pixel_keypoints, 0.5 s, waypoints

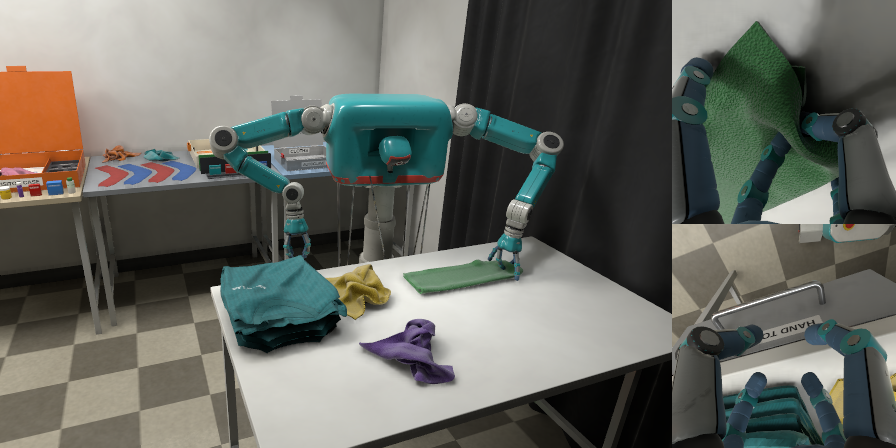R -133 103 1730, 6 98 20, 75 9 -65, 50, tips 0 -32 123, 32 0 123, 0 32 123, -31 0 123. L 591 155 1751, -15 93 34, 93 1 37, 3, tips 0 20 121, 75 0 122, 0 3 118, -76 0 122. Base. Camera 1615, 3 -92 -39

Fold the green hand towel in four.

R459492500453540502469544498t500500500i500500500m500500500r499500500 L673507492666554492663554495t500481490i501500500m500523479r500500500 B500500500
